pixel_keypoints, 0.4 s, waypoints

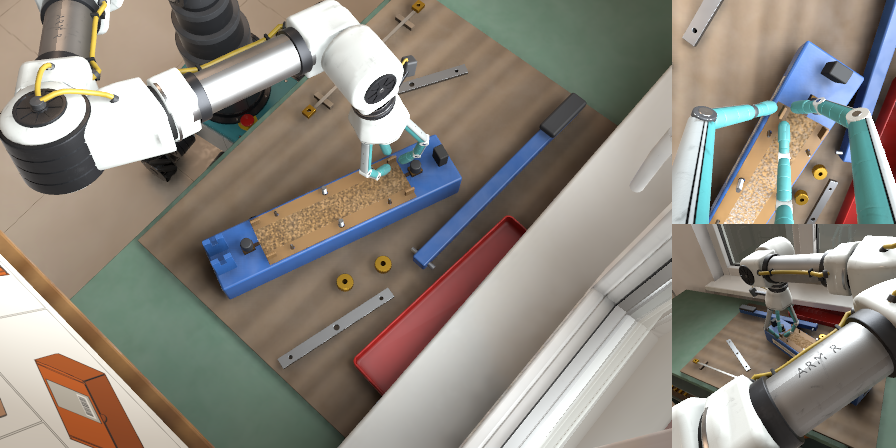R 89 -105 1159, 19 29 94, 43 83 -35, 19, tips 0 -16 200, 14 8 200, -14 8 200. Base. Camera 1136, -5 -36 -93

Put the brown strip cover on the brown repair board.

R545356502550392501558414503t500505500i495497500m504497500 B500501500
